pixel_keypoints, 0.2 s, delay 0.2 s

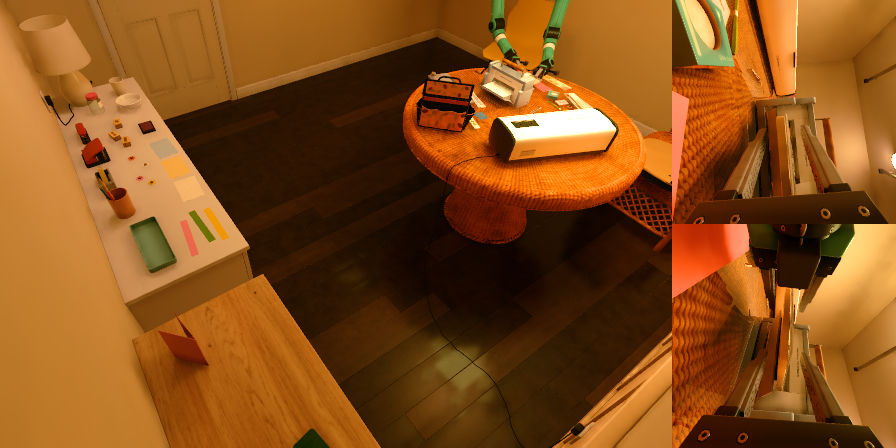R 1089 -899 2445, -9 72 -68, 0 -69 -73, 48. L 1155 -832 2382, -58 60 -56, -1 -69 -73, 48. Base. Camera 1980, 0 -69 -73

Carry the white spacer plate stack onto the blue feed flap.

R676246507 L707259504703262504699279504 B500500500
